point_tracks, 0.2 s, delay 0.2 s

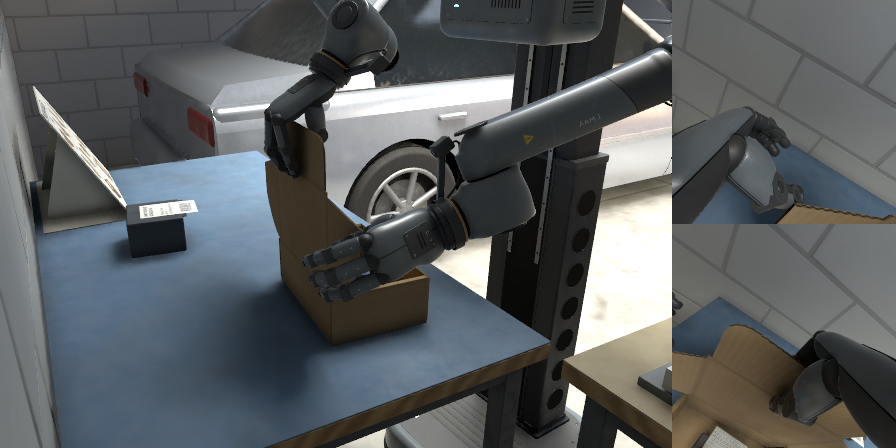R -59 -86 879, 1 93 38, -94 14 -32, 6, tips 17 30 124, 24 51 125, 6 54 125, -13 52 121. L -8 40 736, -80 25 55, 46 -34 82, 50, tips 17 -14 124, 27 -81 125, 6 -81 124, -16 -81 121. Base. Camera 1306, -1 -93 -38
0: (292.6, 84.4, 0.834)
1: (303.9, 164.7, 0.883)
2: (287.5, 166.6, 0.875)
3: (0.017, 0.030, 0.124)
4: (0.024, 0.051, 0.125)
5: (0.006, 0.054, 0.125)
6: (-0.013, 0.052, 0.121)
10: (411.5, 232.0, 0.670)
11: (340.9, 244.7, 0.765)
12: (314.7, 266.3, 0.707)
13: (0.017, -0.014, 0.124)
14: (0.027, -0.081, 0.125)
15: (0.006, -0.081, 0.124)
16: (-0.016, -0.081, 0.121)
base: (0.000, 0.000, 0.000)

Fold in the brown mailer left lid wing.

0: (292.3, 85.2, 0.835)
1: (301.6, 165.5, 0.883)
2: (288.9, 167.0, 0.877)
3: (0.021, 0.068, 0.107)
4: (0.023, 0.030, 0.114)
5: (0.006, 0.047, 0.120)
6: (-0.012, 0.043, 0.118)
10: (421.5, 219.1, 0.698)
11: (355.9, 230.6, 0.798)
12: (328.1, 250.4, 0.739)
13: (0.018, -0.011, 0.124)
14: (0.026, -0.081, 0.125)
16: (-0.015, -0.081, 0.121)
